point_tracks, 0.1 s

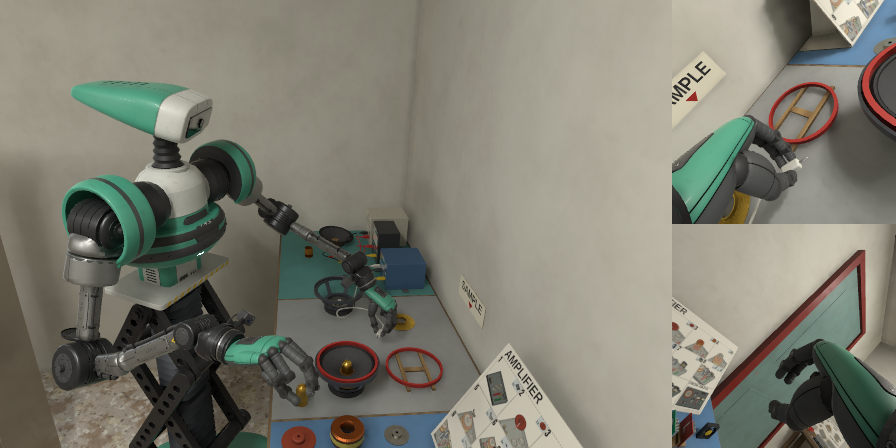R -56 275 744, 62 77 -17, 64 -61 -46, 29, tips 15 25 124, 23 68 125, 6 69 126, -10 40 66, -21 39 59. L 137 324 1376, -4 96 27, -90 -15 41, 7, tips 15 -33 125, 24 -56 125, 7 -55 126, -10 -42 56, -22 -41 51. Base. Camera 886, 2 -92 -38
0: (258.1, 331.4, 0.764)
1: (292.2, 396.9, 0.755)
2: (310.2, 383.7, 0.733)
3: (0.015, 0.025, 0.124)
4: (0.023, 0.068, 0.125)
5: (0.006, 0.069, 0.126)
6: (-0.010, 0.040, 0.066)
7: (-0.021, 0.039, 0.059)
10: (382.6, 293.2, 1.344)
11: (375.7, 328.4, 1.381)
12: (384.1, 330.6, 1.370)
13: (0.015, -0.033, 0.125)
14: (0.024, -0.056, 0.125)
15: (0.007, -0.055, 0.126)
16: (-0.010, -0.042, 0.056)
17: (-0.022, -0.041, 0.051)
base: (0.000, 0.000, 0.000)

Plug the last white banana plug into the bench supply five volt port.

0: (258.2, 331.6, 0.764)
1: (292.2, 397.2, 0.755)
2: (310.4, 383.9, 0.733)
4: (0.023, 0.069, 0.125)
7: (-0.021, 0.039, 0.060)
10: (388.6, 283.9, 1.351)
11: (378.3, 318.4, 1.388)
12: (384.6, 320.3, 1.383)
13: (0.017, -0.060, 0.114)
14: (0.021, -0.044, 0.120)
15: (0.005, -0.042, 0.119)
17: (-0.021, -0.040, 0.052)
